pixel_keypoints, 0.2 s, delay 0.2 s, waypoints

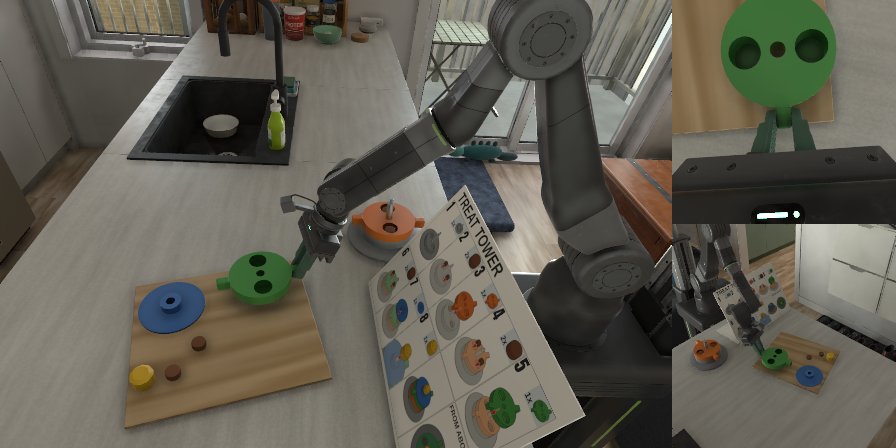R -78 92 878, -45 75 49, -27 -64 72, 17. Base. Camera 697, 5 -76 -65

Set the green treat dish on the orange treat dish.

R522450508495521516493511502 B500500500
